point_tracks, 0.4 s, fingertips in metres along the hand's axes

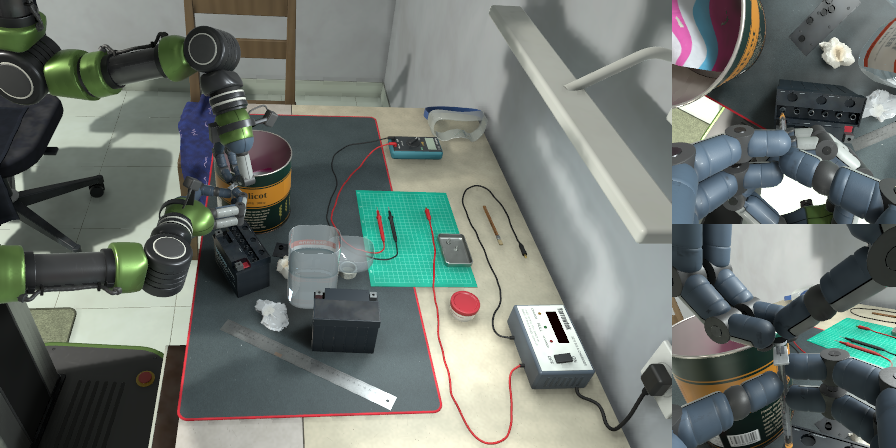R -186 -57 1075, 60 -39 70, 79 46 -41, 0, tips 0 -9 128, 12 8 130, -12 8 130. L -182 -76 1057, -8 74 67, 53 60 -61, 0, tips 0 6 128, 12 -5 130, -12 -7 130. Base. Camera 862, 7 -74 -67
0: (184.8, 217.4, 0.991)
1: (231.2, 190.2, 1.079)
2: (238.9, 194.9, 1.071)
3 thumb: (0.000, -0.009, 0.128)
4 index: (0.012, 0.008, 0.130)
5 middle: (-0.012, 0.008, 0.130)
10: (232.3, 125.3, 0.977)
11: (237.5, 184.5, 1.051)
12: (232.9, 178.4, 1.063)
13 thumb: (0.000, 0.006, 0.128)
14 index: (0.012, -0.005, 0.130)
15 middle: (-0.012, -0.007, 0.130)
base: (0.000, 0.000, 0.000)

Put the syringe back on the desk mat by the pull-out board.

0: (184.7, 216.3, 0.990)
1: (231.1, 189.2, 1.078)
2: (238.9, 193.9, 1.070)
3 thumb: (0.000, 0.001, 0.122)
4 index: (0.012, -0.002, 0.123)
5 middle: (-0.012, -0.002, 0.124)
10: (232.1, 124.9, 0.976)
11: (237.2, 184.1, 1.050)
12: (232.6, 178.0, 1.062)
13 thumb: (0.000, 0.004, 0.127)
14 index: (0.012, -0.004, 0.129)
15 middle: (-0.012, -0.005, 0.130)
